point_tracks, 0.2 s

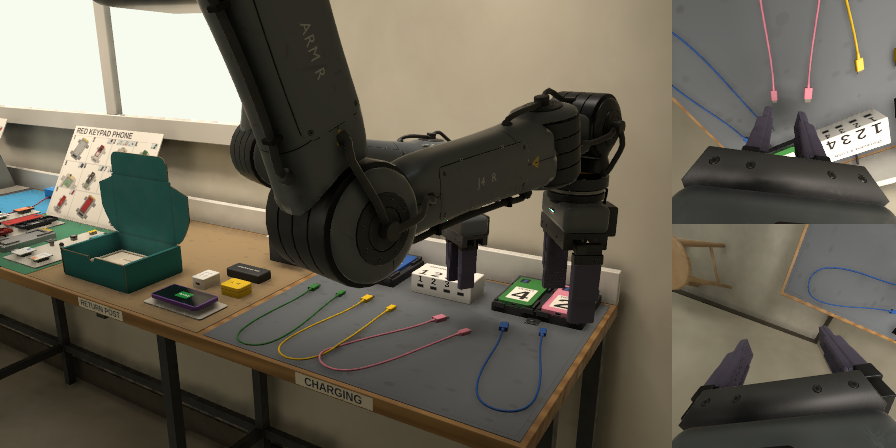R 282 86 777, 2 96 29, 4 -29 96, 94. L 223 97 1141, 2 96 28, -29 -26 92, 32. Base. Camera 526, -3 -96 -29
0: (573.6, 198.4, 0.743)
1: (581.1, 313.2, 0.723)
2: (552.0, 276.4, 0.832)
10: (461.5, 212.3, 1.107)
11: (452.5, 272.0, 1.165)
12: (466.2, 281.8, 1.117)
base: (0.000, 0.000, 0.000)

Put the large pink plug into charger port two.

0: (573.8, 198.5, 0.743)
1: (581.3, 313.3, 0.723)
2: (552.1, 276.5, 0.832)
10: (446.8, 232.2, 1.138)
11: (437.3, 289.4, 1.195)
12: (453.6, 299.1, 1.150)
